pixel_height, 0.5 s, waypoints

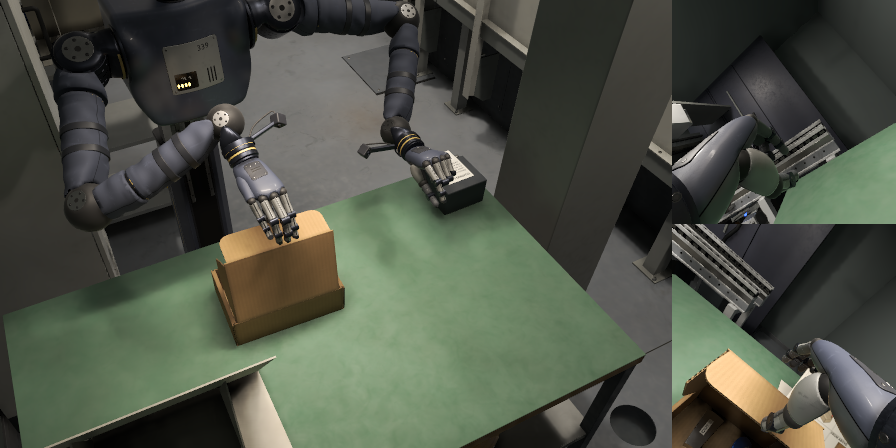R -112 888 870, 19 94 -28, 52 -34 -79, 83, tips 15 -2 125, 21 96 126, 4 96 125, -13 96 122, -27 95 107. L 221 968 1025, 36 59 -73, -26 81 53, 14, tips 15 -26 125, 15 -67 125, 6 -43 74, -10 -40 66, -22 -39 60. Base. Camera 1150, 0 71 70, 100 0 0

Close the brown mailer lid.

R277230224507500506479t500500500i500498500m500498500r500499500l500501500 L438198182500500500501t500500500i500500500m500500500r500500500l501500500 B500500500
